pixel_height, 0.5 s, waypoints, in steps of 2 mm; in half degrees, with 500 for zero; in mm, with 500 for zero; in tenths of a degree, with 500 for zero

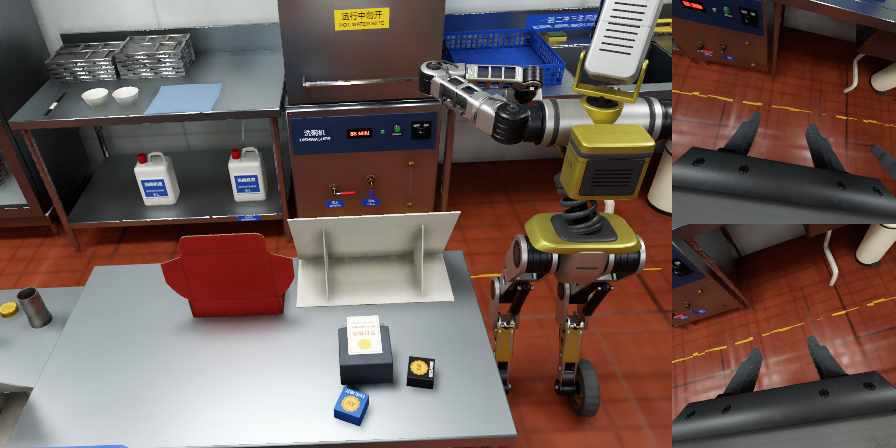R 794 919 1648, 3 82 57, 100 0 -5, 63. L 553 849 1662, 2 82 57, 100 0 -4, 63. Base. Camera 1867, -3 61 79, 100 5 0

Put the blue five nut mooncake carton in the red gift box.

R583130474500500500500 L513112509 B460500510
